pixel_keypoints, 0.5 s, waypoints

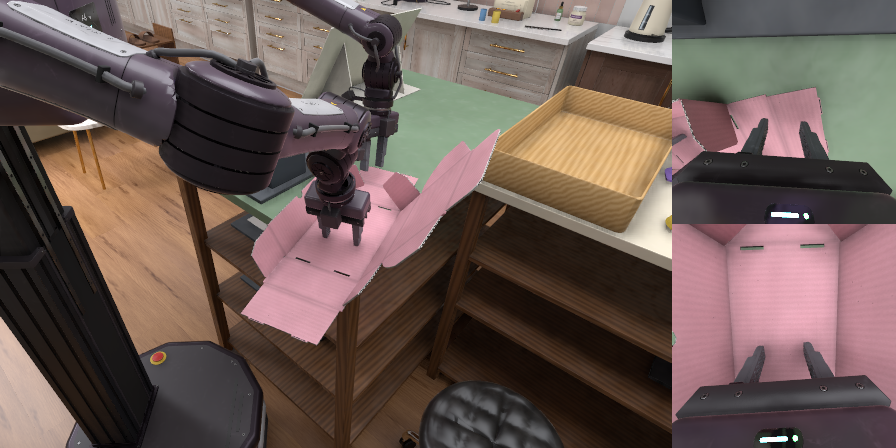R 11 22 834, 8 62 78, 93 23 -28, 55. L 87 -146 1008, -5 90 44, 72 -27 64, 45. Base. Camera 544, 1 -79 -61

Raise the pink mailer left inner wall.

R500459506486512507523527505 L551331516550394534540409523
